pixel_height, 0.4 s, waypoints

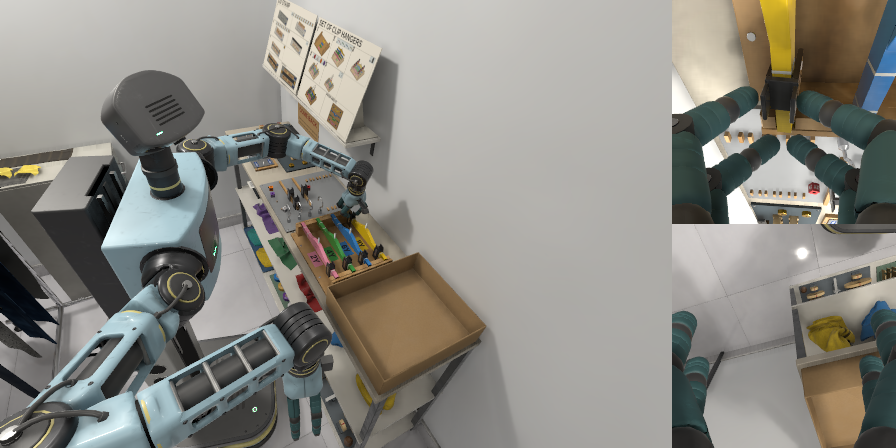R -19 659 244, 0 100 0, -20 0 98, 112, tips 19 -66 131, 19 66 131, -19 66 131, -19 -66 131. L 110 800 958, -6 96 28, -90 7 -43, 24, tips 18 16 127, 19 -25 131, -19 -10 127, -19 10 127. Base. Camera 874, 5 67 74, 100 -7 0

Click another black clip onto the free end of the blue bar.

R300391214500500500500 L347205097500500500505t500507505i500502501m500489504r500511504 B500500500
